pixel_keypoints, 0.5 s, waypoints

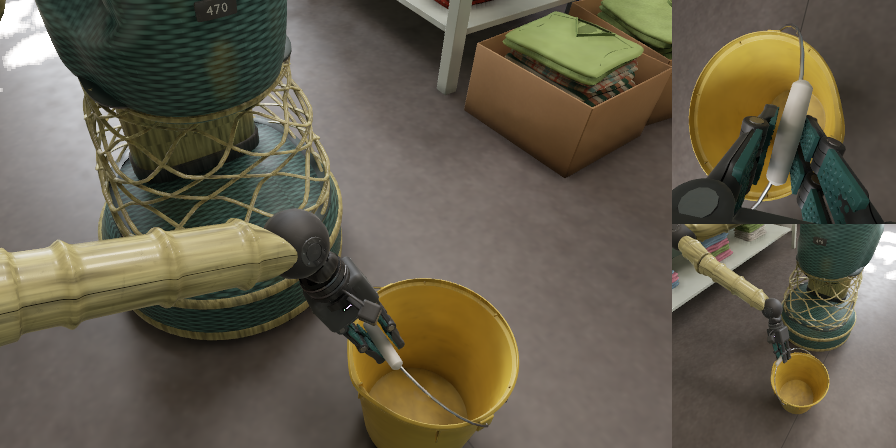R 66 169 805, 51 63 59, -79 61 2, 23. Camera 1044, 0 -69 -72

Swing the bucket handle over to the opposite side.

R489648532550684529508732530
